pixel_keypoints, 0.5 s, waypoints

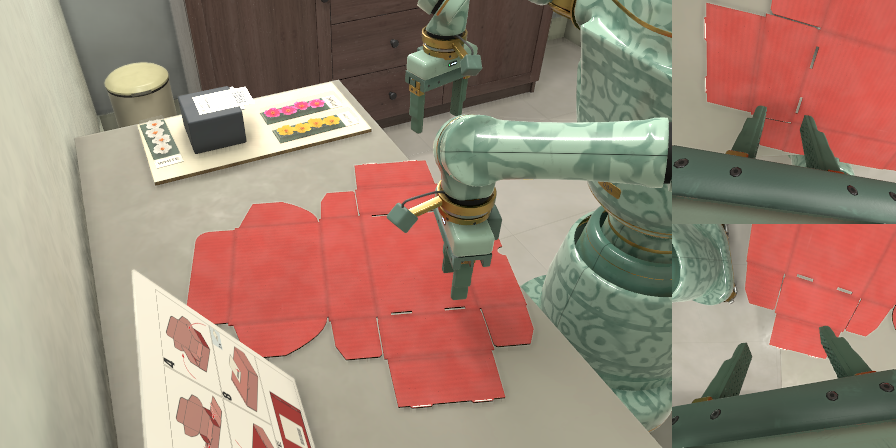R 172 -183 1034, 3 75 66, -83 39 -41, 78. L 161 72 822, 3 75 66, -9 -65 75, 40. Base. Camera 703, -3 -75 -66

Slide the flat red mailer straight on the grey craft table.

R595264505612364478567357531 L626477500612555500622602500 B500500500
